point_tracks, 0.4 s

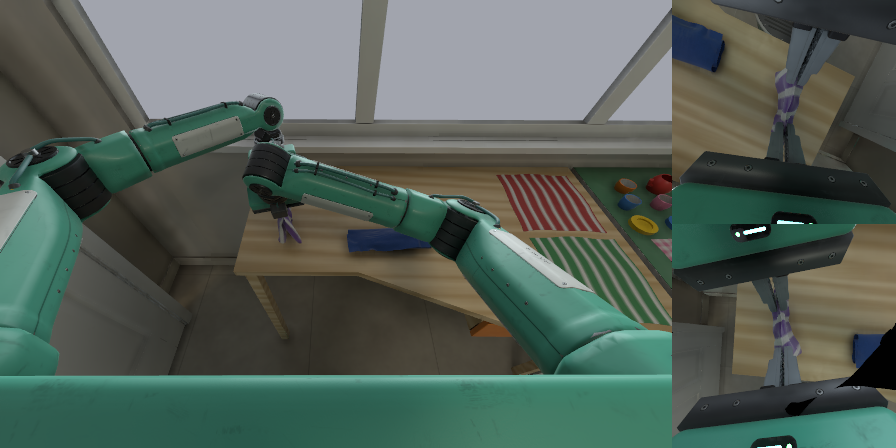R -134 -30 668, -7 31 95, 97 -19 13, 3. L -150 -85 724, 6 78 62, -97 18 -14, 4. Base. Head 0 52. Camera 1396, 0 -61 -79
0: (274.0, 190.2, 0.554)
1: (276.4, 211.6, 0.666)
2: (285.6, 209.9, 0.669)
10: (270.3, 149.3, 0.649)
11: (275.0, 192.3, 0.722)
12: (283.9, 190.9, 0.725)
base: (0.000, 0.000, 0.000)
head: (-0.002, 0.907)

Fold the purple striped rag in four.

0: (280.3, 186.1, 0.548)
1: (279.9, 209.1, 0.658)
2: (288.3, 206.7, 0.663)
10: (266.8, 146.9, 0.640)
11: (274.2, 190.8, 0.713)
12: (281.9, 188.7, 0.718)
